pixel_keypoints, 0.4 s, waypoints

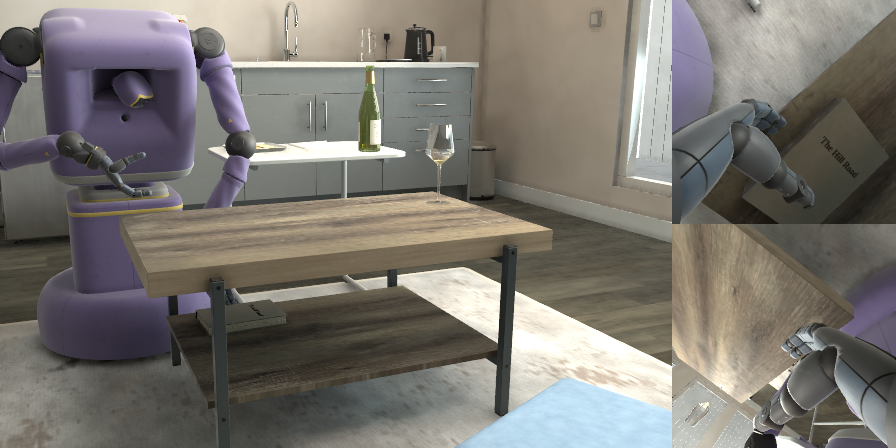R -521 -135 1883, 97 -13 20, 9 98 18, 83, tips 17 -11 104, 26 92 107, 7 92 107. L -313 202 2048, 45 60 -66, 4 -76 -65, 83, tips 17 10 104, 26 -91 107, 7 -91 107. Camera 874, 0 -98 -22

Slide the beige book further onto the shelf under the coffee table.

R263432500306396500311452500t500500500i500500500m500500500 L376539518389557519391593518t500501500i500498500m500499500
